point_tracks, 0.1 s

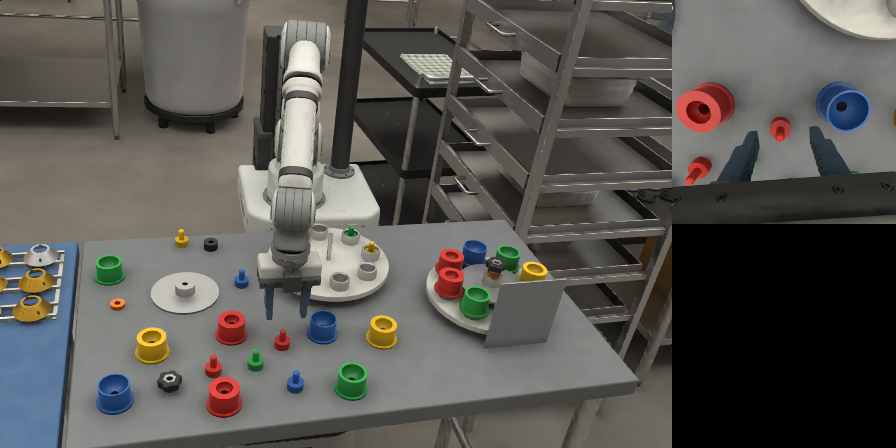R -93 164 1324, -9 84 53, 97 -3 23, 53. Base. Camera 912, 10 -85 -52
0: (288.9, 257.8, 1.261)
1: (265.8, 311.3, 1.316)
2: (304.5, 308.9, 1.332)
base: (0.000, 0.000, 0.000)

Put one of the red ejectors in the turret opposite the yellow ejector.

0: (285.5, 267.8, 1.257)
1: (262.3, 321.3, 1.311)
2: (301.2, 318.8, 1.328)
